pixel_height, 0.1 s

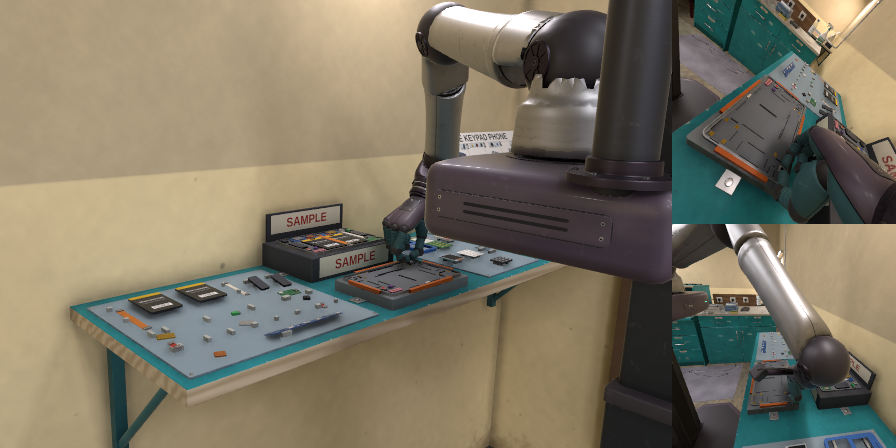R 157 338 1200, 0 100 0, -73 0 -68, 0, tips 17 36 106, 19 55 108, 7 44 68, -10 41 61, -21 40 55. Base. Camera 355, 1 21 98, 100 -3 0

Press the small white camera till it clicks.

R407262017t500501500i500497499m500500501r500500500l500500500 B500500500
